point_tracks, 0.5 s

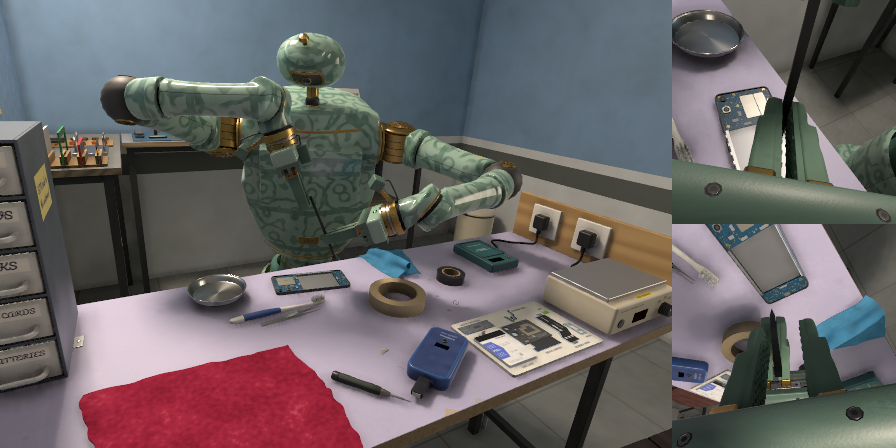R -66 -44 833, 31 89 33, -5 -33 94, 24. L -12 28 841, -92 28 27, 18 -31 93, 5. Base. Camera 419, 5 -94 -34
0: (282.4, 145.5, 0.794)
1: (302.6, 204.5, 0.812)
2: (303.1, 198.4, 0.854)
10: (384.3, 219.7, 0.809)
11: (330.4, 234.3, 0.853)
12: (328.0, 238.4, 0.830)
base: (0.000, 0.000, 0.000)

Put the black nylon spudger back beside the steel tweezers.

0: (255.7, 141.2, 0.805)
1: (271.2, 199.0, 0.846)
2: (257.9, 194.4, 0.873)
10: (371.4, 201.2, 0.786)
11: (325.9, 236.0, 0.829)
12: (324.8, 240.6, 0.805)
